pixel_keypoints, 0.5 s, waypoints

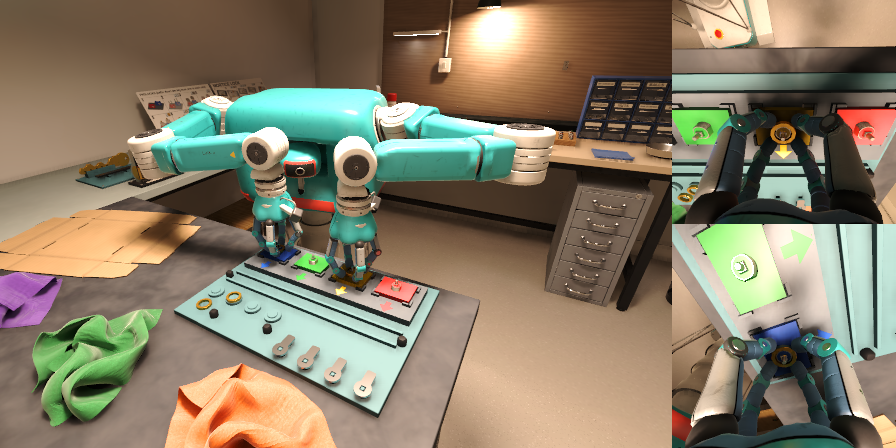R -123 48 737, 3 89 46, -99 -2 11, 27, tips 0 -20 122, 20 0 123, 0 20 123, -20 0 123. L 32 87 655, 1 89 46, 97 -12 21, 28, tips 0 20 123, 21 0 123, 0 -21 123, -20 0 123. Base. Camera 1221, -3 -89 -46

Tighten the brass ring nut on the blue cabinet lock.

R436455502454527517430535485t500498500i503500501m500502500r498500500 L517482499525558516506574483t500501500i501500500m500499500r499500500
